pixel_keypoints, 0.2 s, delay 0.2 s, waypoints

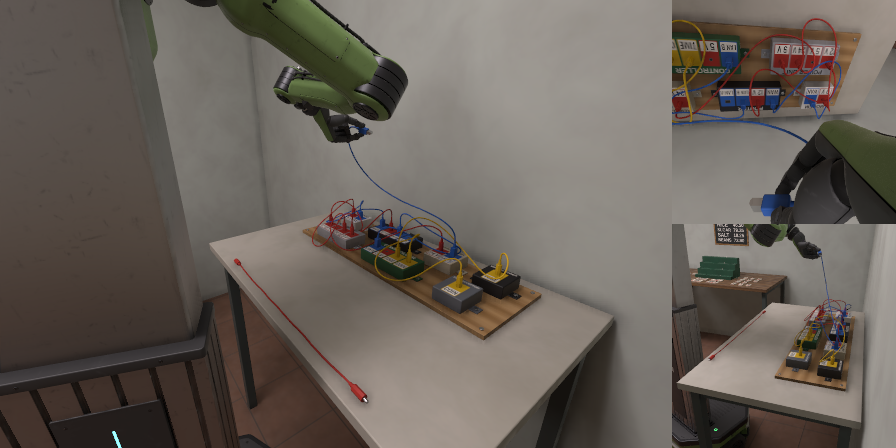R 67 -264 881, 98 -2 20, -14 66 74, 1, tips 13 37 123, 17 61 126, 7 46 63, -10 38 59. Base. Camera 1258, -2 -93 -36

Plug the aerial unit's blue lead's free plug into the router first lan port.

R481354492524354496523360489t507532485i504470485m500499501r500500500 B499500499
